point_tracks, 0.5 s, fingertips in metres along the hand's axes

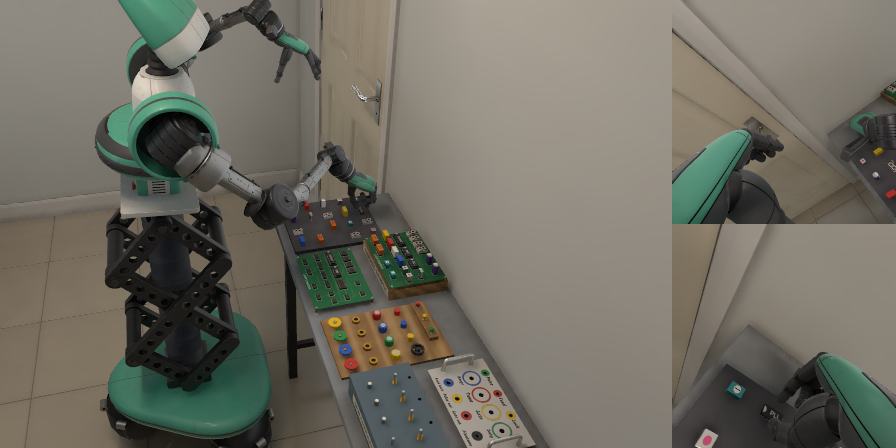R 80 -61 1941, -1 80 59, 97 -14 21, 10, tips 15 29 124, 15 65 126, 6 44 75, -10 40 66, -21 39 60. L -112 -425 1816, -3 81 59, -96 14 -23, 96, tips 15 12 123, 21 -106 124, 4 -106 125, -13 -107 122, -28 -104 102. Base. Camera 1119, 2 -81 -59
0: (362.5, 170.4, 1.870)
1: (356.3, 204.1, 1.938)
2: (365.6, 202.8, 1.944)
3 thumb: (0.015, 0.029, 0.124)
4 index: (0.015, 0.065, 0.126)
5 middle: (0.006, 0.044, 0.075)
6 ring: (-0.010, 0.040, 0.066)
7 little: (-0.021, 0.039, 0.060)
10: (296.0, 35.5, 1.745)
11: (276.7, 78.0, 1.803)
12: (315.9, 74.6, 1.830)
13 thumb: (0.015, 0.012, 0.123)
14 index: (0.021, -0.106, 0.124)
15 middle: (0.004, -0.106, 0.125)
16 ring: (-0.013, -0.107, 0.122)
17 little: (-0.028, -0.104, 0.102)
base: (0.000, 0.000, 0.000)

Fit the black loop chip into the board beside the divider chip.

0: (362.4, 174.1, 1.877)
1: (356.2, 207.6, 1.945)
2: (365.5, 206.3, 1.951)
6 ring: (-0.010, 0.040, 0.065)
